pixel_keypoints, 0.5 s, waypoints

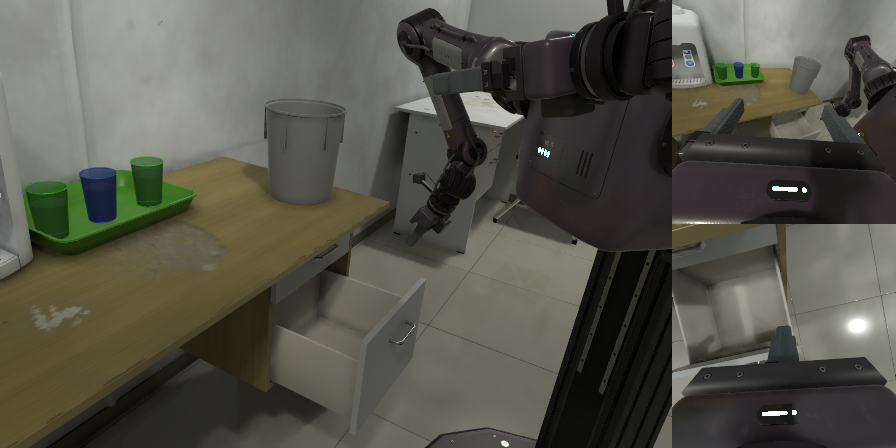R 197 44 1326, -43 68 60, 62 -27 74, 0. L 161 -158 544, -50 -14 86, 85 -26 45, 110. Camera 1231, 8 -91 -40

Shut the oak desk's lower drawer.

R625569485595610490599606489 L753257500691268500603291500
